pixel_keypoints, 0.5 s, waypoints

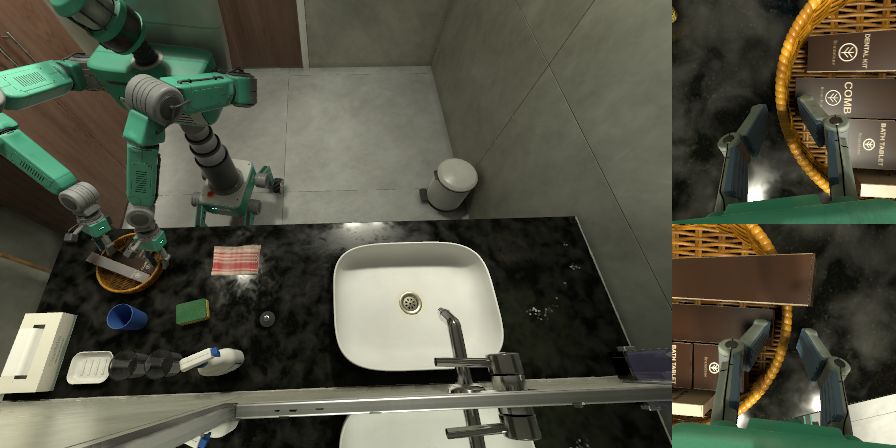R -804 89 1062, -8 79 61, -90 -32 30, 29. L -608 138 1042, -9 80 59, -99 -11 0, 29. Base. Camera 1845, 1 -43 -90

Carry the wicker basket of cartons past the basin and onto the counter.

R253490479270535481263529479 L310513477312552478329555478 B500500500
